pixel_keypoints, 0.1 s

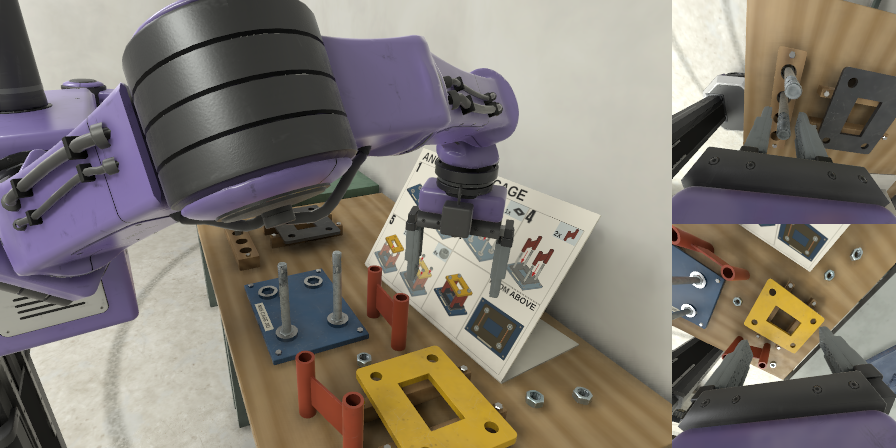R 152 67 568, 1 90 43, 92 16 -35, 94. L -255 -65 1096, 1 90 43, 93 -17 33, 34. Base. Camera 538, -1 -90 -43

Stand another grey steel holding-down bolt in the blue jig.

R626446500 L392394503408462503387466503 B500500500
